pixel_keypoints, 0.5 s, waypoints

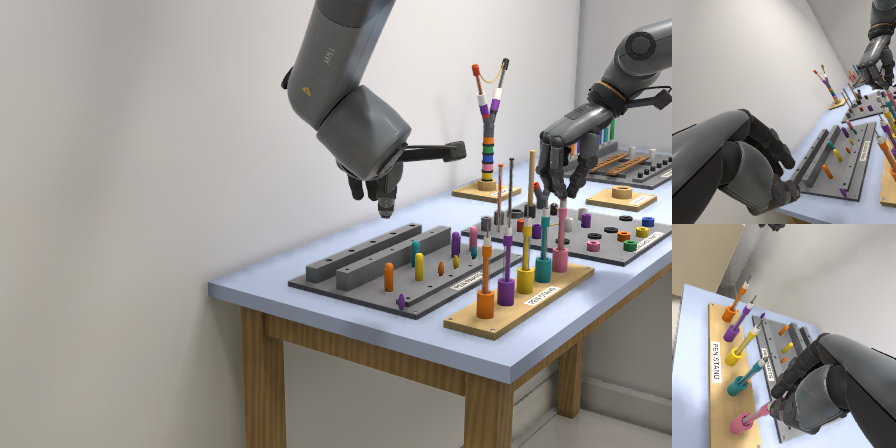R 358 -55 1442, -4 96 29, -98 2 -22, 0, tips 17 38 124, 24 55 125, 6 54 124, -13 40 64. L 59 -32 1129, 11 68 72, 9 72 -69, 14, tips 17 -32 124, 25 -62 124, 6 -62 125, -14 -63 121. Camera 491, -1 -96 -28

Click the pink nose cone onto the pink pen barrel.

R737341502733454502723454502t502514495i499493497m500494497r500500496 L539347500548472502545447499t500500499i500500501m500500500r500500500
